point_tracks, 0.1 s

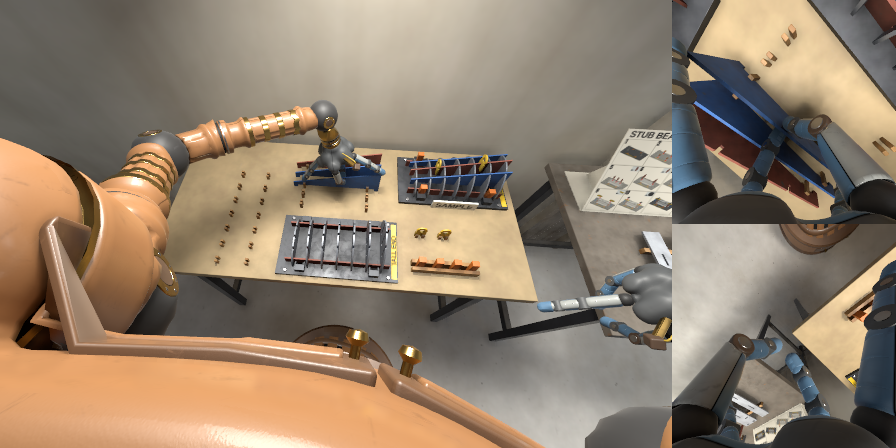R 594 195 598, 0 47 88, 6 -88 47, 14, tips 0 -17 179, 144 0 159, 0 17 179, -143 0 160. L 26 -169 1002, 22 47 85, -8 88 -47, 0, tips 0 11 179, 144 0 159, 0 -9 179, -145 0 159. Base. Head 17 62. Camera 867, 0 -47 -88
0: (662.9, 299.2, 0.493)
1: (608.1, 319.6, 0.590)
2: (601.8, 303.5, 0.606)
3: (0.000, -0.017, 0.179)
4: (0.144, 0.000, 0.159)
5: (0.000, 0.017, 0.179)
6: (-0.143, 0.000, 0.160)
10: (334.8, 154.6, 0.900)
11: (341.7, 179.2, 0.998)
12: (342.1, 174.9, 1.007)
13: (0.000, 0.011, 0.179)
14: (0.144, 0.000, 0.159)
15: (0.000, -0.009, 0.179)
16: (-0.145, 0.000, 0.159)
base: (0.000, 0.000, 0.000)
head: (0.297, 1.075)

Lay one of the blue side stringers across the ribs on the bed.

0: (662.7, 299.1, 0.493)
1: (608.1, 319.7, 0.590)
2: (601.7, 303.3, 0.607)
3: (0.000, -0.018, 0.179)
4: (0.147, 0.000, 0.156)
6: (-0.147, 0.000, 0.156)
10: (334.9, 154.5, 0.900)
11: (341.8, 179.1, 0.998)
12: (342.2, 174.7, 1.007)
13: (0.000, -0.017, 0.158)
14: (0.135, 0.000, 0.166)
15: (0.000, 0.029, 0.146)
16: (-0.135, 0.000, 0.166)
head: (0.296, 1.075)
